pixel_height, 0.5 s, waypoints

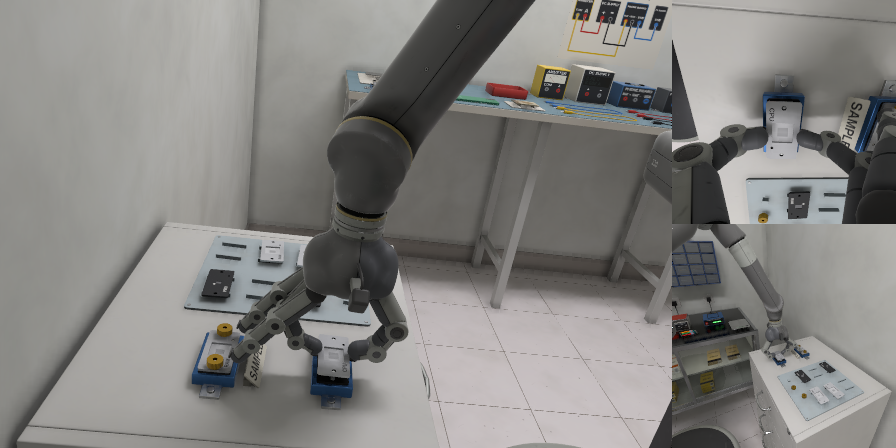R 47 434 575, -5 100 0, -100 -5 -1, 32, tips 0 -30 158, 30 116 164, 0 25 160, -30 116 164. Camera 463, 5 40 91, 99 -12 0

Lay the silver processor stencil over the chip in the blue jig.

R331358020500500500496t500501499i500500499m500498499r500500500
